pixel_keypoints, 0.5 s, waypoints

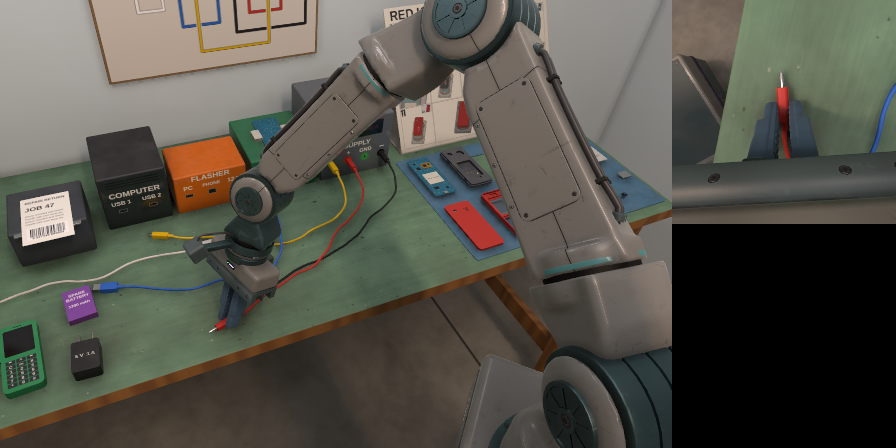R -165 143 865, -29 83 47, -68 -53 51, 9. Base. Camera 718, 5 -73 -68

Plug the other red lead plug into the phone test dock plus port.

R418505468402606475396593472 B500500500
